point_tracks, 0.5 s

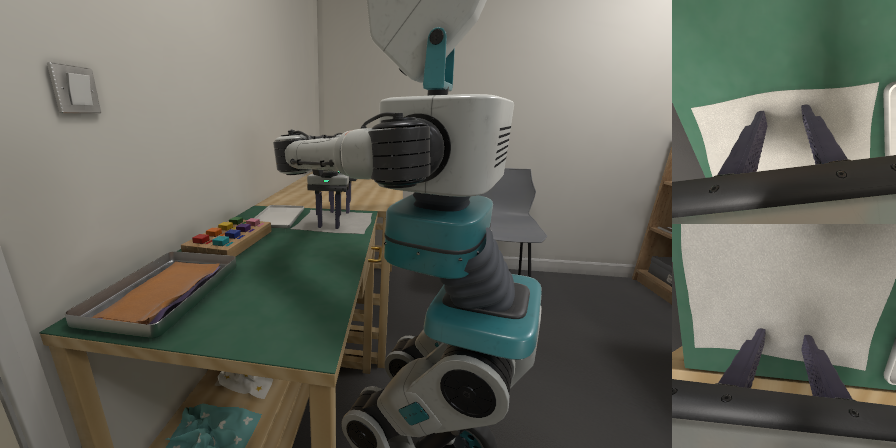R 16 -56 1281, 1 95 31, -98 -6 20, 51. L -24 0 1105, 1 95 31, -98 -6 20, 48. Base. Camera 357, -1 -95 -31
0: (339.0, 178.2, 1.243)
1: (348.0, 209.1, 1.273)
2: (330.2, 208.1, 1.288)
10: (327.3, 188.2, 1.067)
11: (318.0, 222.5, 1.112)
12: (337.7, 223.8, 1.098)
base: (0.000, 0.000, 0.000)

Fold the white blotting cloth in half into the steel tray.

0: (338.8, 180.4, 1.246)
1: (347.2, 211.1, 1.277)
2: (330.5, 210.2, 1.290)
10: (327.4, 191.0, 1.070)
11: (318.1, 225.1, 1.114)
12: (337.8, 226.4, 1.100)
